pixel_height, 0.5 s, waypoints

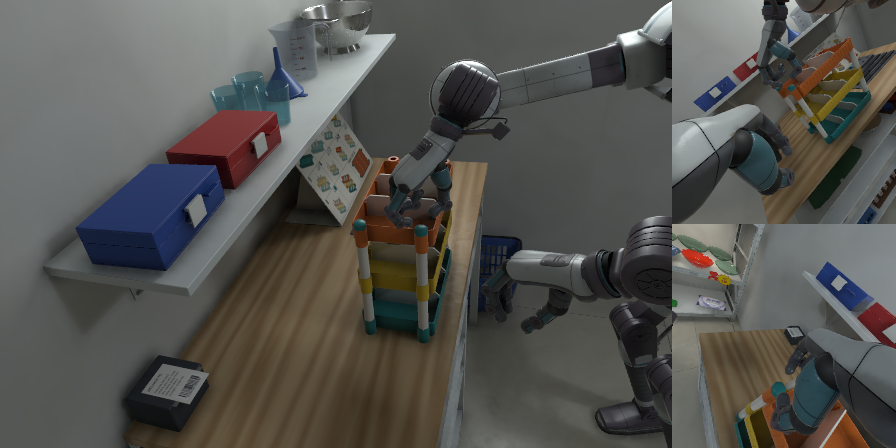R 97 559 820, 0 100 1, -93 1 -37, 20, tips 24 30 133, 26 87 136, 9 54 92. L 222 611 601, -23 97 11, 76 25 -61, 20, tips 22 -38 153, 34 -78 154, 9 -78 154. Base. Camera 883, -6 55 83, 99 12 0

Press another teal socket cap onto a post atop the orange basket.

R398172333500500499499t500500500i499500500m500500501 L516315272500500500501t500500500i500500500m500500500 B500500500
